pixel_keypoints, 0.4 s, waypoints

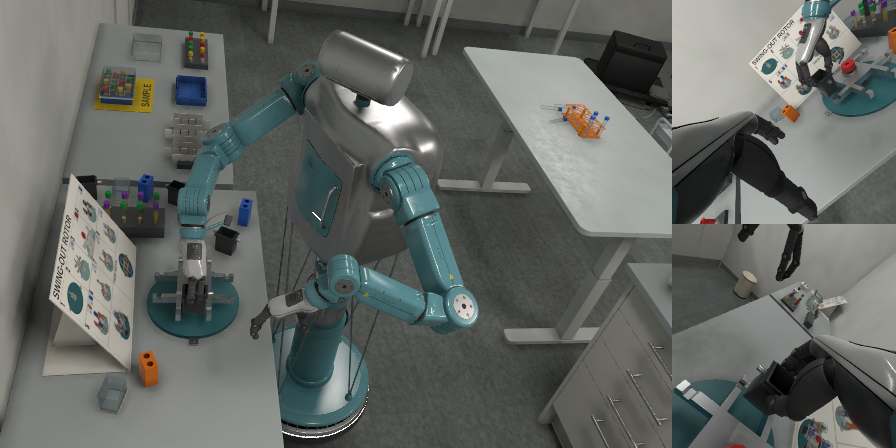R -342 166 1567, -18 78 60, 15 63 -76, 32, tips 15 24 124, 21 71 125, 4 71 125. L -123 238 1441, -18 74 64, 97 3 23, 96, tips 15 10 124, 21 -102 125, 4 -103 125. Base. Camera 1329, 18 -75 -64

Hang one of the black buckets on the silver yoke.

R361552508359598504358614512t503528491i499480494m500488496 L451603500t500500500i500500500m500499500 B500500500
